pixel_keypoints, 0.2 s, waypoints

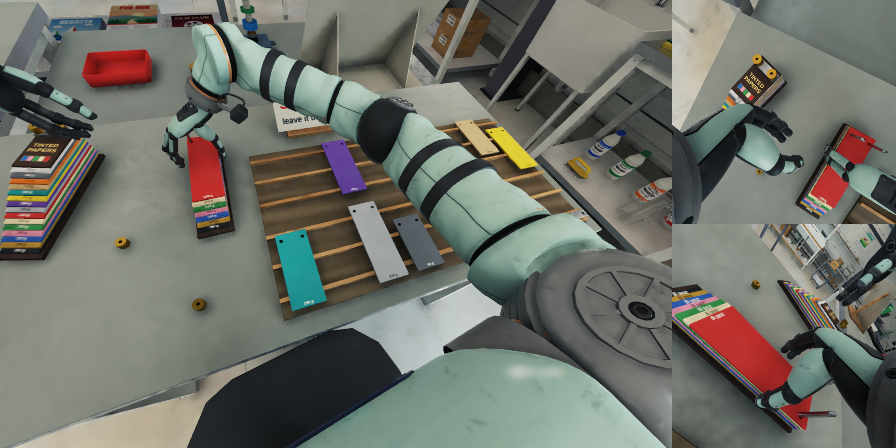R -279 -137 496, -9 52 85, -93 27 -26, 67, tips 13 -1 104, 18 78 106, 3 79 106. L -391 -159 373, 64 26 72, 76 -30 -58, 30, tips 13 -18 104, 20 -60 106, 5 -61 105. Base. Head -26 49. Camera 427, 9 -50 -86

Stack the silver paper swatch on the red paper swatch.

R335310483t500500500i500500500m500500500 L124261500251331496246359504t500501500i500500500m500500500 B500500500
